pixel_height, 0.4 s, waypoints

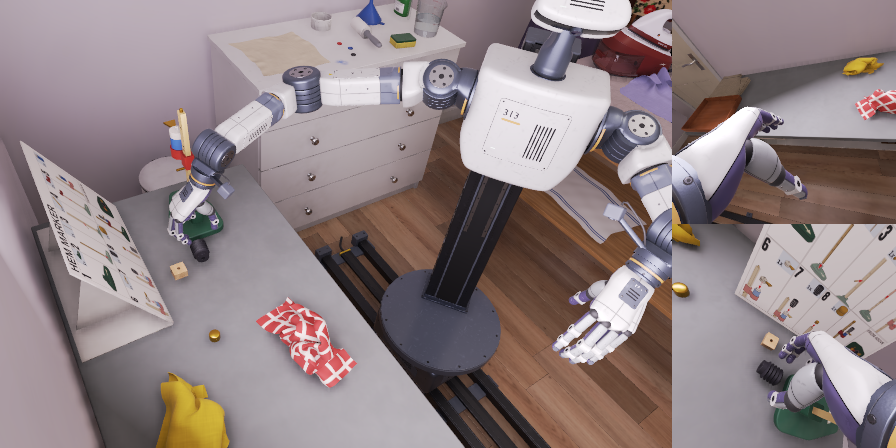R -230 900 844, 21 97 11, -85 24 -47, 54, tips 15 12 125, 24 81 126, 6 82 125, -10 40 66, -21 39 60. L 479 703 506, -29 94 17, 50 0 87, 96, tips 15 12 123, 21 -106 124, 4 -106 125, -13 -107 122, -28 -104 102. Base. Camera 991, 7 70 71, 99 -10 0

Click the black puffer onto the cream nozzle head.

R193238059502505499501t500500500i500500500m500500500r500500500l500500500 L568322287 B500500500
